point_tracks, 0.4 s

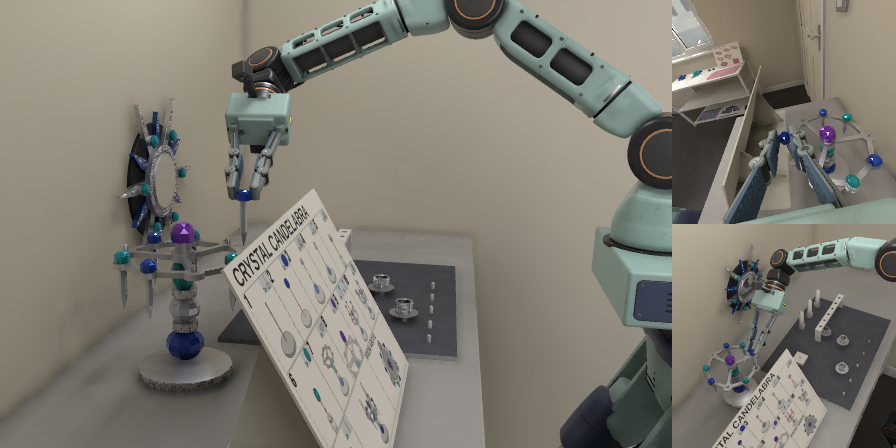R -128 -56 1059, -6 70 -71, -100 -3 6, 18. Base. Camera 1268, 2 -97 -23
0: (255.8, 130.7, 1.145)
1: (257.8, 183.4, 1.058)
2: (230.8, 182.7, 1.061)
base: (0.000, 0.000, 0.000)

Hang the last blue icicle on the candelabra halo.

0: (255.9, 142.1, 1.149)
1: (255.9, 195.4, 1.062)
2: (232.9, 194.8, 1.064)
